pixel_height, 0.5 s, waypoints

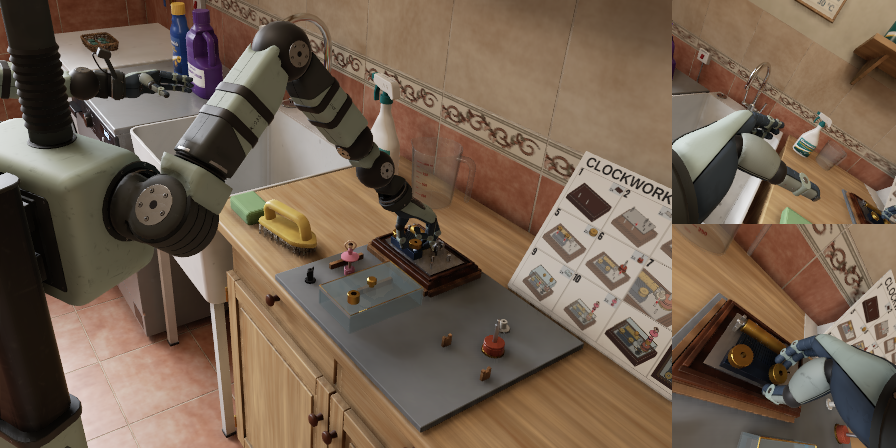R 178 689 1100, 0 100 -1, 97 0 22, 31, tips 12 18 104, 20 61 105, 6 61 105, -8 34 55. L -342 491 1415, 93 15 -33, -33 -1 -94, 81, tips 13 10 103, 18 -89 104, 3 -89 105, -11 -90 102. Base. Camera 761, 2 51 86, 100 -3 0

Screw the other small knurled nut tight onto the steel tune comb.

R415242073500381500501t500500500i500500500m500500500r500500500 L177087271500500500500 B500500500
